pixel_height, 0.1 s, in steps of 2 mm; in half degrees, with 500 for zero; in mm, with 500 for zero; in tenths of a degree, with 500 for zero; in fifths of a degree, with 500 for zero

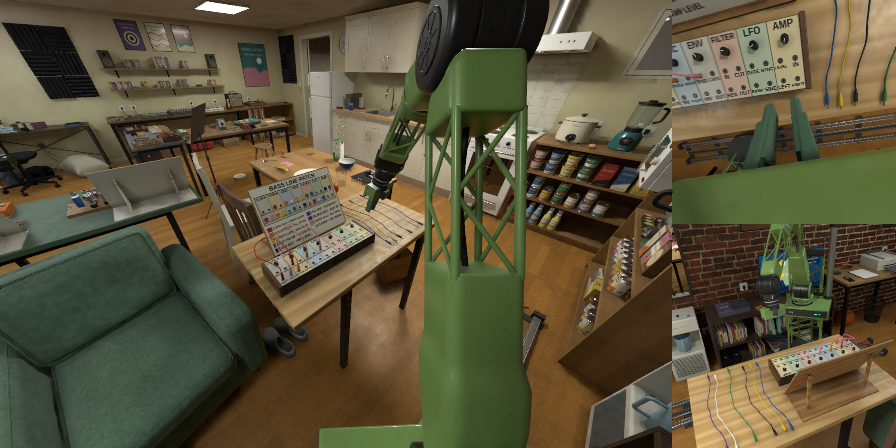R 141 490 808, -18 97 18, 71 1 70, 18. Base. Head -2 35. Camera 1493, 0 57 82, 100 0 0

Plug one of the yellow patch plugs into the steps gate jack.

R369210501500500500504 B500500500 E499500
